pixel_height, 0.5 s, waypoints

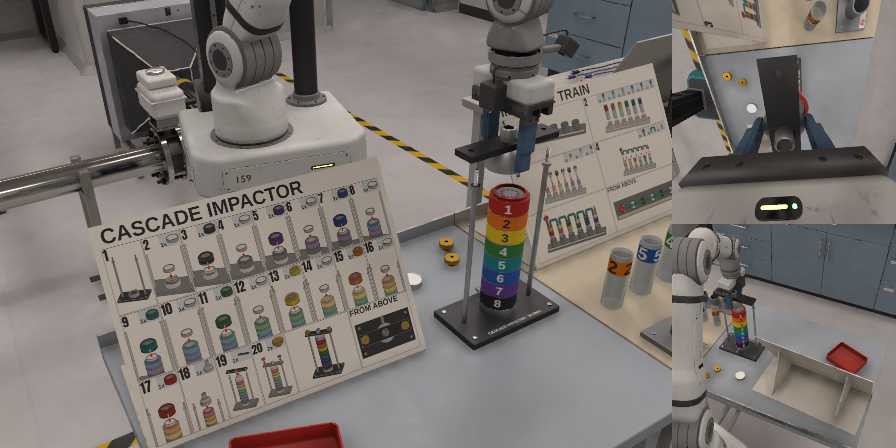R 231 406 876, 1 100 -1, 50 -1 -87, 57. Base. Camera 683, -2 51 86, 100 3 0

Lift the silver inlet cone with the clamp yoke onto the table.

R447138257501500500490 B500500500
